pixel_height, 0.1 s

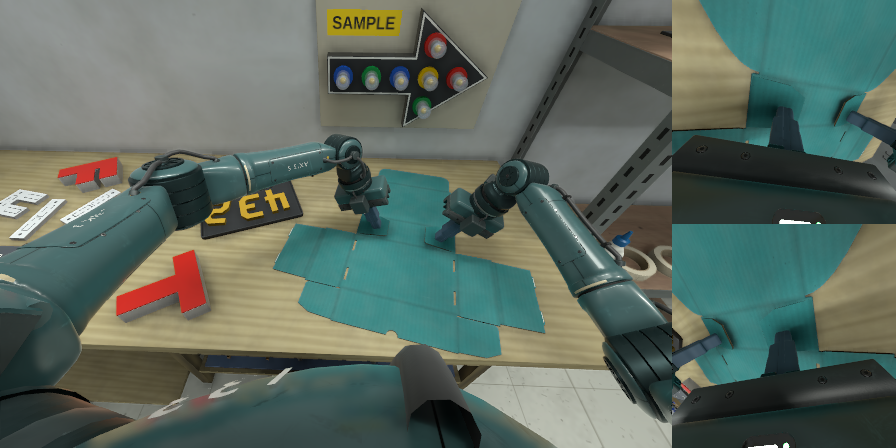R 244 484 430, -37 91 18, 88 40 -24, 0. L 96 484 472, 40 91 -3, 88 -40 -24, 0. Base. Head 15 46. Camera 508, 0 72 69, 100 0 0

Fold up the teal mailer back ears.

R441235024501500500500 L375222023500500500500 B500500500 E499500
